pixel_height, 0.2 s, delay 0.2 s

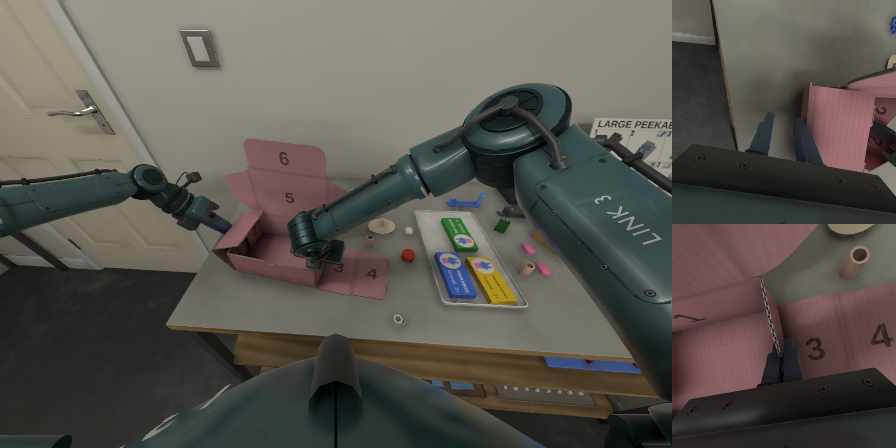R -29 461 368, 9 88 46, 97 1 -23, 2. L -297 433 440, 50 85 18, 84 -42 -35, 28. Base. Head 0 43. Camera 485, 0 68 73, 100 0 0

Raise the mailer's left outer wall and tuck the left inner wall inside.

R324258017499501498498 L228228057501500499501 B500500500 E501500
